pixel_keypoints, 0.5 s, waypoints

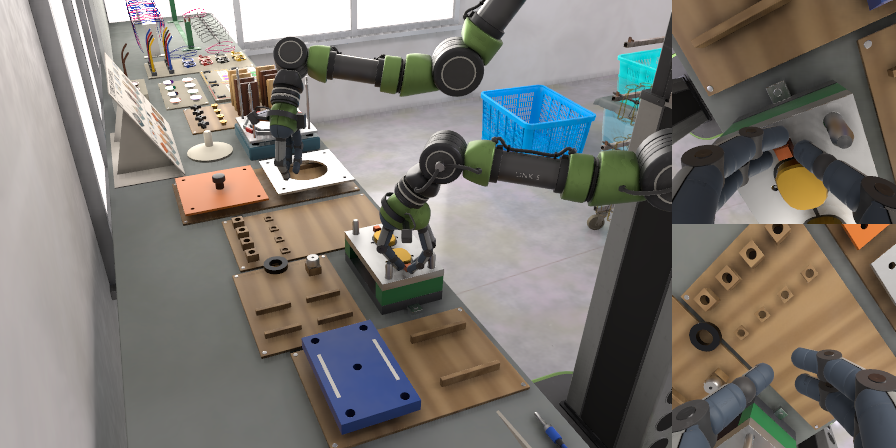R -104 -120 1298, 3 85 52, 26 -51 82, 15, tips 0 -17 146, 12 14 146, -12 15 146. L 137 74 1117, 12 83 55, -98 2 19, 9, tips 0 16 145, 12 -5 144, -12 -16 147. Base. Camera 737, -3 -85 -52

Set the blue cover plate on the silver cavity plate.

R448341500450422502454414498t500500500i500500500m500500500 L567464490562544491581544490t500499501i500491502m500501500 B500500500
